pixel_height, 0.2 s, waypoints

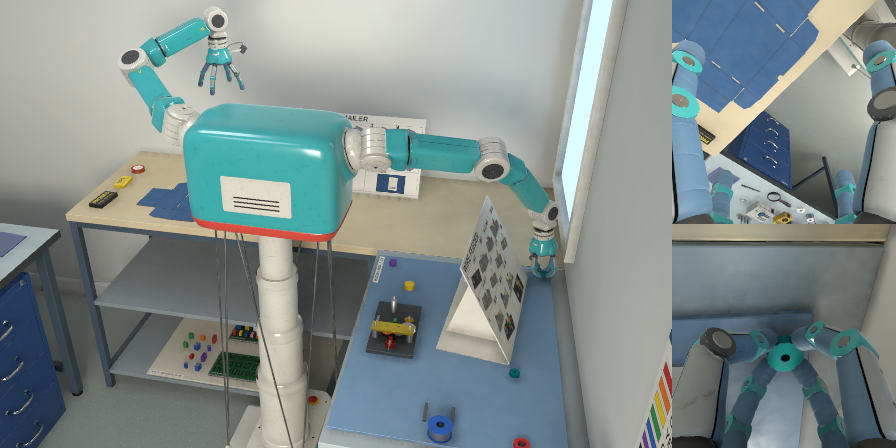R 636 1147 1721, 13 99 -4, 54 -11 -83, 20, tips 0 -16 123, 17 0 123, 0 18 122, -17 0 123. L -380 689 2147, 0 100 0, 97 0 -24, 126, tips 0 73 123, 73 0 123, 0 -73 123, -73 0 123. Base. Camera 1175, 0 49 87, 100 0 0

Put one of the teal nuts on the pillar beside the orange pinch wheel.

R540243125501502500486t500510495i484500492m500485493r516500492 L220084486500500500500 B500500500
